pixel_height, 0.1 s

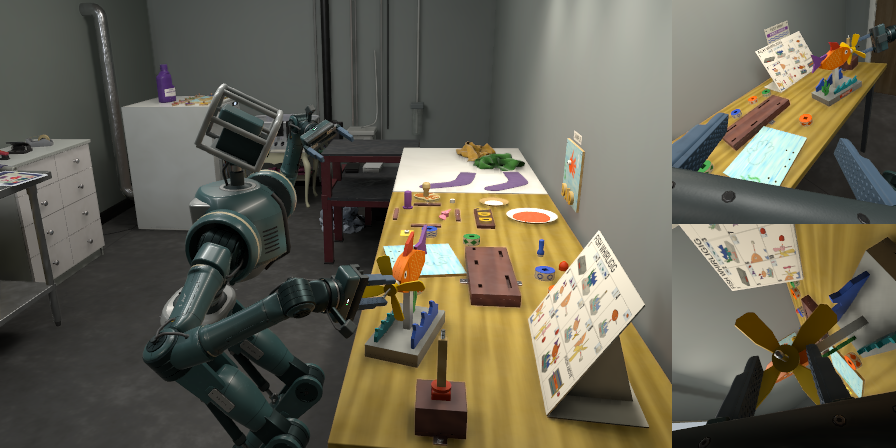R 87 528 1124, 84 19 51, -30 94 15, 46. L -11 368 1852, 58 27 -77, -79 44 -44, 110. Base. Camera 709, -1 32 95, 100 3 0

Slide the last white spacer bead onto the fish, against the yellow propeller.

R375289188499499500489 B500500500
